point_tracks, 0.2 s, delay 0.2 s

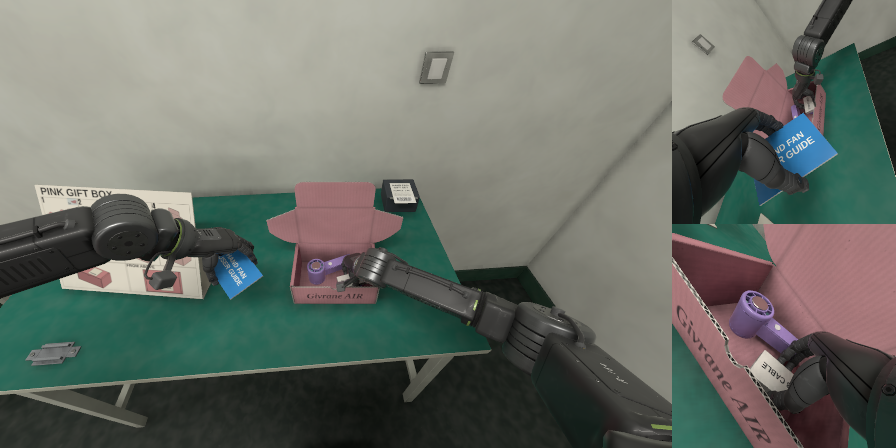R 43 154 743, 0 70 71, -31 -67 67, 34, tips 12 15 104, 21 62 105, 4 62 105, -8 36 47, -18 35 43. L -201 89 514, 0 70 71, -76 46 -45, 59, tips 13 -2 105, 20 -80 106, 5 -69 106, -8 -36 47, -18 -35 43. Base. Camera 681, 0 -70 -71
0: (352.3, 251.0, 0.658)
1: (353.8, 285.8, 0.725)
2: (347.0, 270.1, 0.761)
3: (0.012, 0.015, 0.104)
4: (0.021, 0.062, 0.105)
5: (0.004, 0.062, 0.105)
6: (-0.008, 0.036, 0.047)
7: (-0.018, 0.035, 0.043)
10: (211.6, 226.0, 0.429)
11: (212.5, 279.8, 0.497)
12: (250.8, 257.8, 0.532)
13: (0.013, -0.002, 0.105)
14: (0.020, -0.080, 0.106)
15: (0.005, -0.069, 0.106)
16: (-0.008, -0.036, 0.047)
17: (-0.018, -0.035, 0.043)
base: (0.000, 0.000, 0.000)

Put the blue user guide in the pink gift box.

0: (351.8, 254.2, 0.666)
1: (352.3, 286.0, 0.739)
2: (347.5, 274.6, 0.765)
3: (0.015, 0.035, 0.100)
4: (0.020, 0.052, 0.103)
5: (0.004, 0.052, 0.102)
7: (-0.018, 0.034, 0.044)
10: (211.6, 226.0, 0.429)
11: (216.4, 277.6, 0.500)
12: (247.4, 259.8, 0.529)
13: (0.013, -0.020, 0.105)
14: (0.019, -0.072, 0.107)
15: (0.005, -0.062, 0.105)
16: (-0.009, -0.036, 0.046)
17: (-0.018, -0.034, 0.043)
